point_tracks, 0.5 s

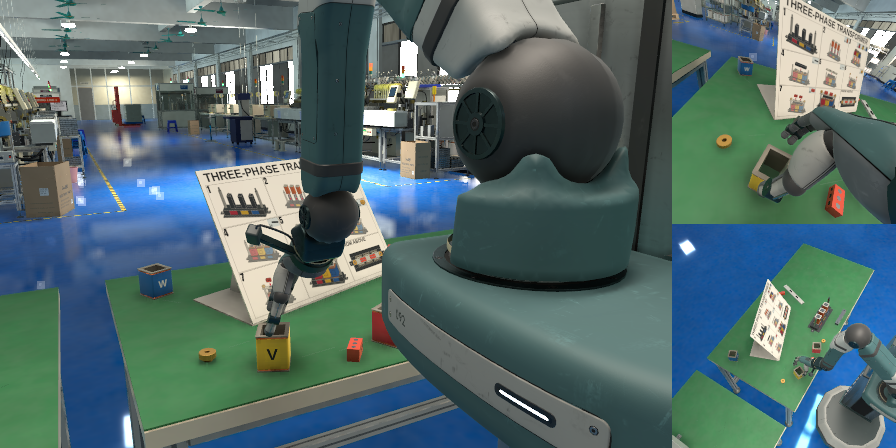R -99 145 856, -36 91 20, -3 -23 97, 72, tips 15 4 124, 21 91 125, 4 91 126. Base. Camera 416, -1 -97 -23
0: (298.2, 246.1, 0.832)
1: (269.7, 326.6, 0.811)
2: (274.5, 303.8, 0.901)
3: (0.015, 0.004, 0.124)
4: (0.021, 0.091, 0.125)
5: (0.004, 0.091, 0.126)
base: (0.000, 0.000, 0.000)

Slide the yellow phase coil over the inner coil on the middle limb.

0: (299.9, 263.7, 0.837)
1: (271.0, 341.2, 0.826)
2: (275.3, 321.1, 0.899)
3: (0.015, 0.013, 0.124)
4: (0.021, 0.083, 0.125)
5: (0.004, 0.081, 0.126)
